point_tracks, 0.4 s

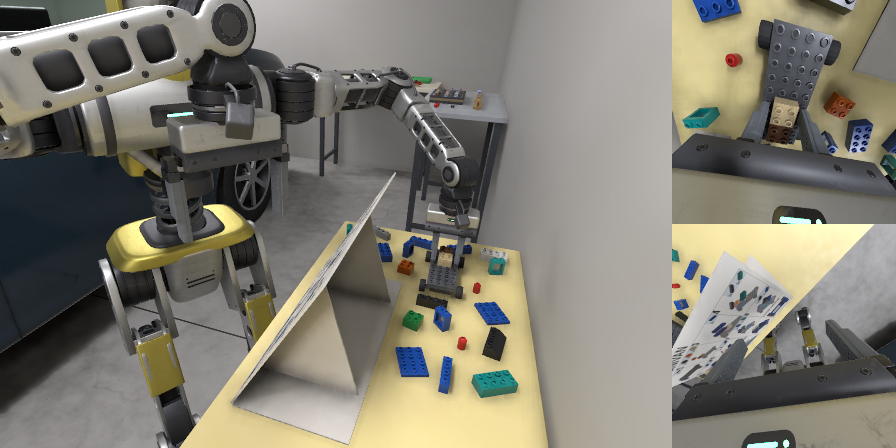R -122 -8 475, -3 89 45, -80 25 -54, 110. L 258 76 925, -2 89 45, -95 -16 26, 41. Base. Camera 532, 3 -89 -45
0: (224.0, 115.6, 0.421)
1: (281.2, 203.9, 0.510)
2: (179.7, 230.3, 0.440)
10: (452.6, 209.2, 0.871)
11: (431.3, 253.0, 0.933)
12: (458.0, 257.7, 0.917)
base: (0.000, 0.000, 0.000)

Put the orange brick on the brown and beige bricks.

0: (223.9, 115.7, 0.421)
1: (281.1, 204.0, 0.511)
2: (179.6, 230.4, 0.440)
10: (444.6, 198.6, 0.848)
11: (421.0, 243.6, 0.913)
12: (453.0, 249.8, 0.891)
